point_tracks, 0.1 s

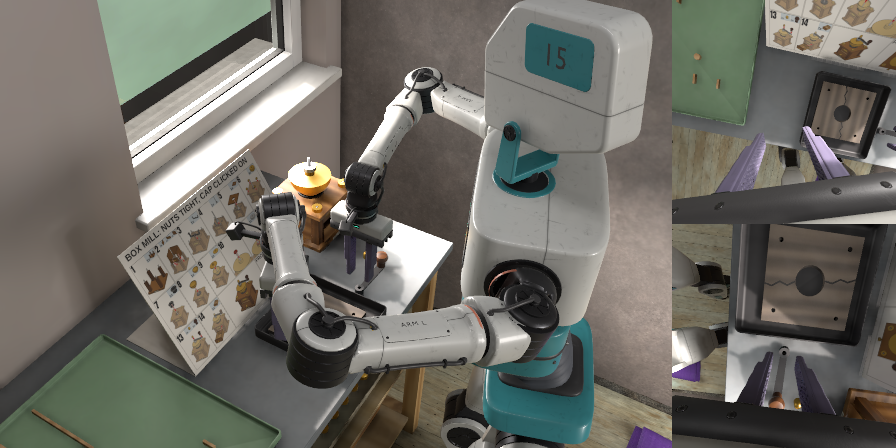R 54 106 1643, 0 76 65, -84 -35 41, 36. L -93 177 1359, 0 76 65, 19 -64 75, 61. Base. Camera 1215, 0 -76 -65
0: (360.2, 230.0, 1.565)
1: (369.7, 275.0, 1.632)
2: (348.5, 265.7, 1.654)
10: (281.8, 272.1, 1.281)
11: (289.9, 302.6, 1.389)
12: (279.5, 334.5, 1.329)
base: (0.000, 0.000, 0.000)

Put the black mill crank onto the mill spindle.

0: (360.2, 231.8, 1.569)
1: (369.6, 276.7, 1.635)
2: (348.4, 267.4, 1.658)
10: (281.7, 272.0, 1.281)
11: (289.9, 302.5, 1.389)
12: (279.5, 334.5, 1.329)
